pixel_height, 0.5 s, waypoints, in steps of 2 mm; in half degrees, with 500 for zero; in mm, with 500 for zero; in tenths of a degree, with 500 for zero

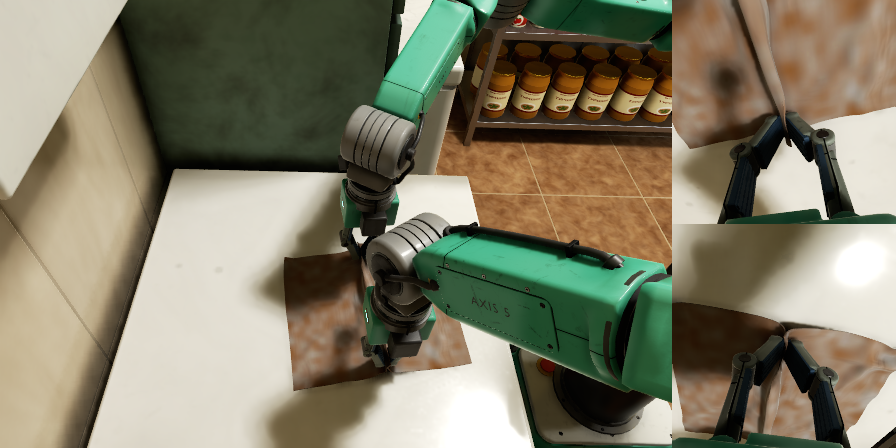R 59 612 475, -3 100 0, 99 3 13, 4. L 86 612 299, -3 100 0, 99 3 13, 3. Base. Camera 1491, 3 76 65, 100 -3 0

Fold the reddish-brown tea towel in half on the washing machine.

R318223475495500531502 L336334475496500532497 B500500500
